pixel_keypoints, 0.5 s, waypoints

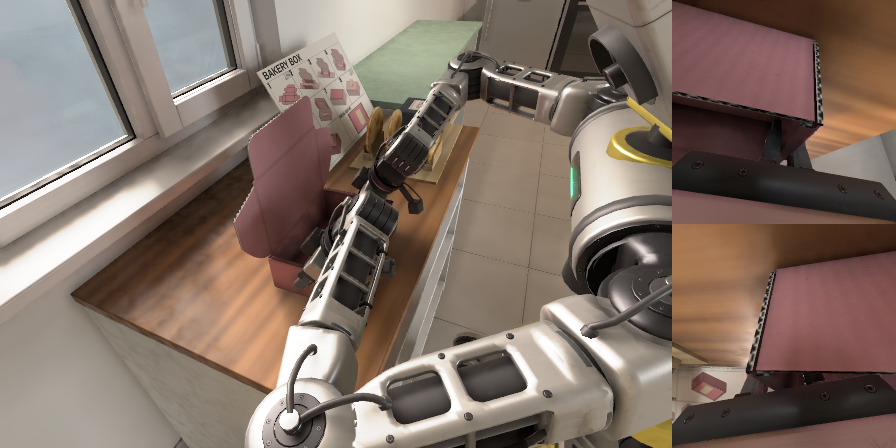R 41 -34 830, -41 42 81, -36 74 -57, 35. L -56 97 655, -50 50 71, -40 59 -70, 9. Base. Camera 525, -5 -78 -63

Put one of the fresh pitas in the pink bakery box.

R544428487518462482511483483 L500535497465588502469576492 B500500500
